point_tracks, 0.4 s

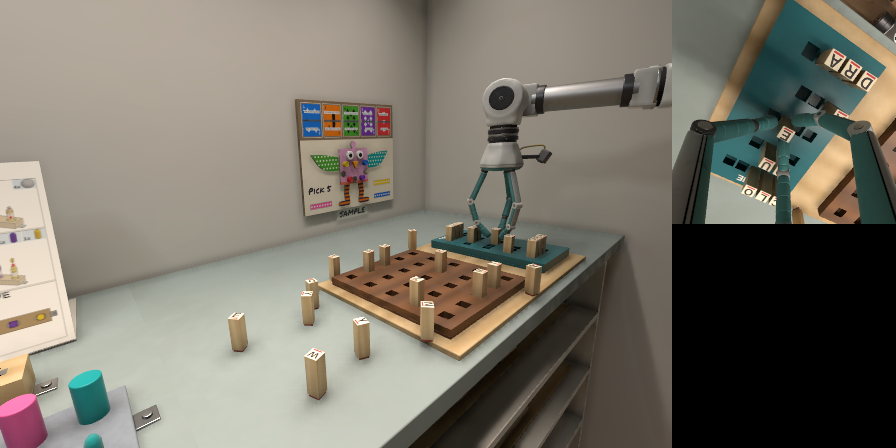R 371 21 735, 4 98 20, -77 16 -61, 21, tips 0 -15 199, 15 8 199, -16 8 199. Base. Camera 258, -5 -97 -23
0: (499.2, 179.6, 0.710)
1: (500.0, 230.5, 0.748)
2: (491.8, 233.6, 0.722)
3: (0.000, -0.015, 0.199)
4: (0.015, 0.008, 0.199)
5: (-0.016, 0.008, 0.199)
base: (0.000, 0.000, 0.000)

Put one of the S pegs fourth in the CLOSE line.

0: (498.3, 169.9, 0.706)
1: (499.6, 221.4, 0.744)
2: (490.5, 224.6, 0.716)
3: (0.000, -0.019, 0.199)
4: (0.016, 0.009, 0.199)
5: (-0.017, 0.009, 0.199)
